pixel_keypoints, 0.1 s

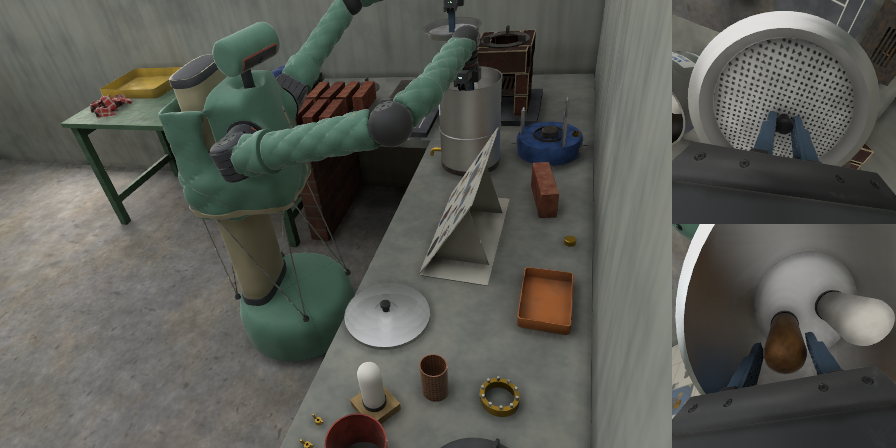R 446 -415 1694, 17 80 58, 52 -57 63, 59. L 440 -745 1890, 17 79 59, 27 -61 75, 21. Camera 1002, -17 -79 -58

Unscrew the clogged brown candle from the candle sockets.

R628265500620322507638310493 L613157500615205496614207504
